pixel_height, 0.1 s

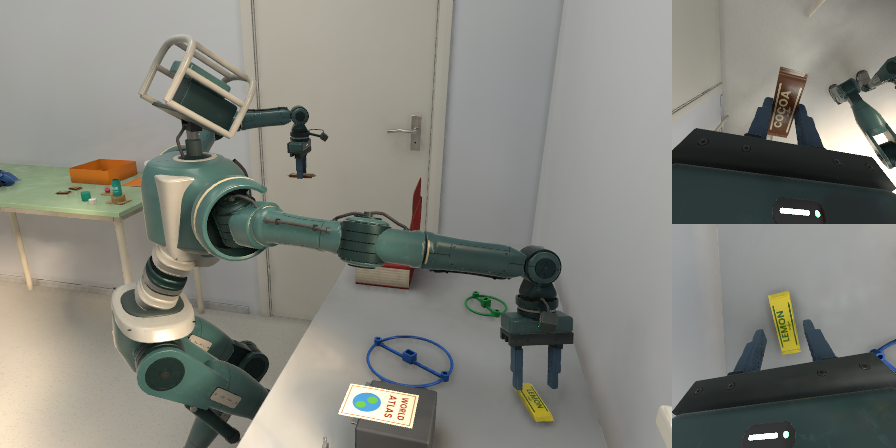R 348 564 735, 1 97 -25, -100 0 -6, 52. L -127 440 1749, 1 100 0, -23 0 -97, 32. Base. Camera 611, 0 34 94, 100 1 0

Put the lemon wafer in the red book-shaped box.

R532392022500500500500 L301173171500500500498 B500500500
